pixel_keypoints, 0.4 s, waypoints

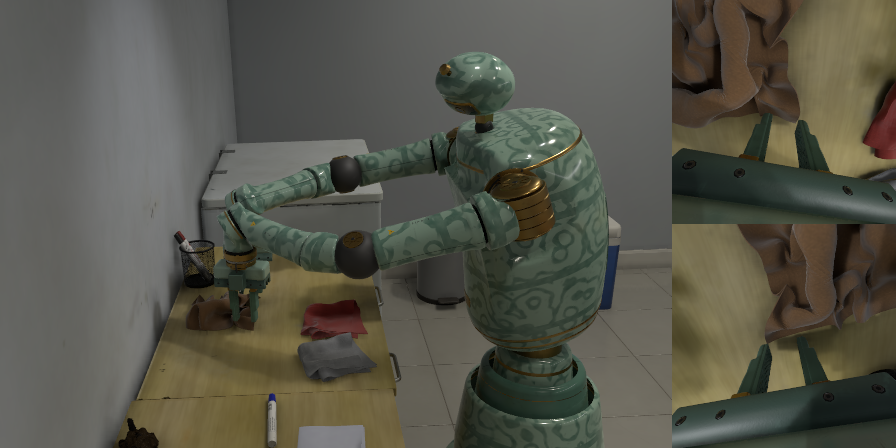R -201 150 1726, 3 94 33, -100 5 -6, 33. L -197 197 1582, 3 94 33, 98 3 -17, 30. Base. Camera 1482, -3 -94 -33

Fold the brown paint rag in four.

R411530497 L406562505 B500500500
